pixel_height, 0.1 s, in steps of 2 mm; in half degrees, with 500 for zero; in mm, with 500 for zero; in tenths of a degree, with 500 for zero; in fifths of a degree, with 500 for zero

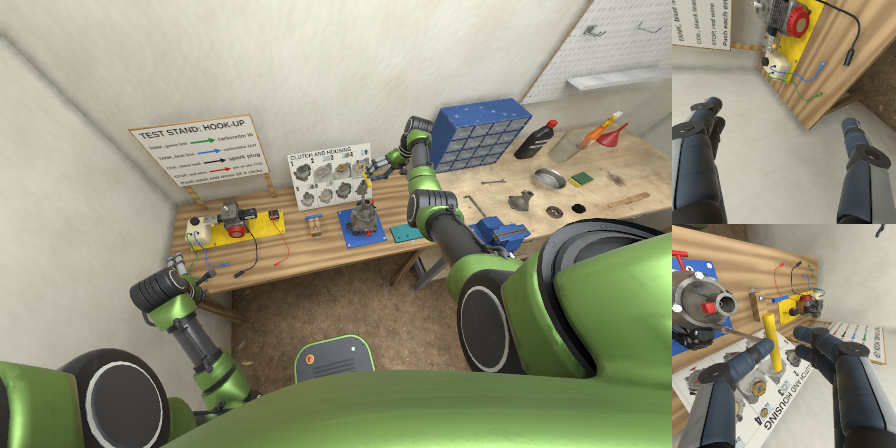R 144 666 640, -79 59 -19, -57 -81 -14, 21, tips 0 -20 145, 12 18 146, -12 19 146. L -458 685 234, -46 65 61, 39 76 -51, 126, tips 0 75 145, 12 -74 147, -12 -74 147. Base. Head -12 58. Camera 1833, 0 85 53, 100 0 0

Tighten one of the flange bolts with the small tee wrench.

R369179573500497500493t500504500i500496500m500496500 L190275574500500500500 B500500500
